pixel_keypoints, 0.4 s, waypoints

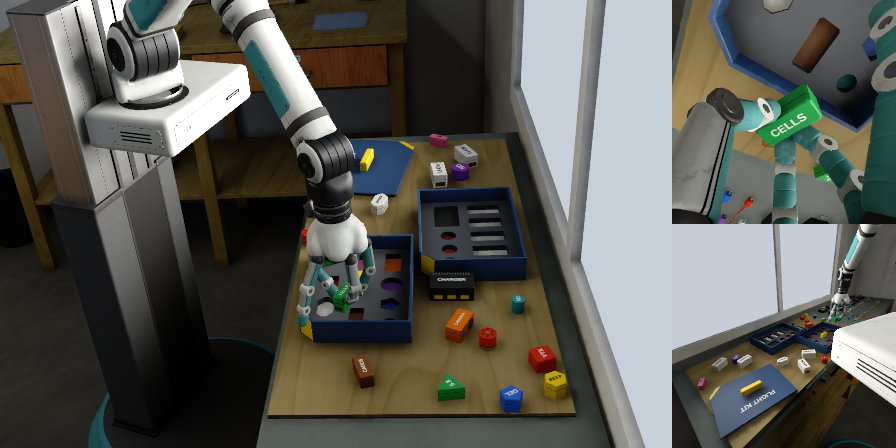R 13 115 1330, 12 86 49, 88 14 -46, 16, tips 0 -18 146, 91 -30 145, 8 13 146, -8 13 146, -89 -29 145. Base. Camera 1708, -8 -85 -52

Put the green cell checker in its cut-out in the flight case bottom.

R544475539547564533555569535t500514493i499500501m497489494r503490495l500500500 B500500500
